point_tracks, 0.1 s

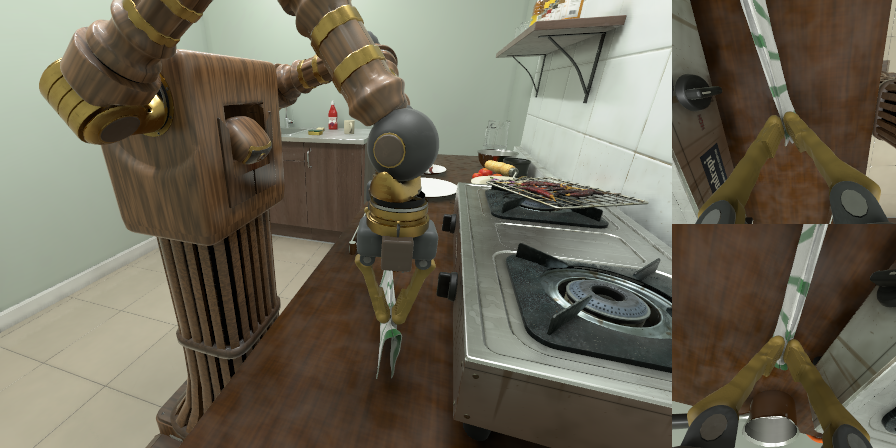R 71 111 408, 1 92 39, 99 5 -14, 2. L 95 48 553, -1 97 23, -99 -5 15, 2. Camera 369, -1 -92 -39
0: (395.9, 224.0, 0.361)
1: (381.4, 308.6, 0.410)
2: (398.7, 310.1, 0.407)
10: (392.8, 181.5, 0.526)
11: (382.6, 249.9, 0.555)
12: (395.5, 250.7, 0.552)

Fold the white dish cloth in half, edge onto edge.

0: (395.8, 223.7, 0.361)
1: (382.1, 308.4, 0.410)
2: (397.8, 309.8, 0.407)
10: (392.9, 182.2, 0.527)
11: (383.4, 250.5, 0.556)
12: (395.0, 251.2, 0.553)
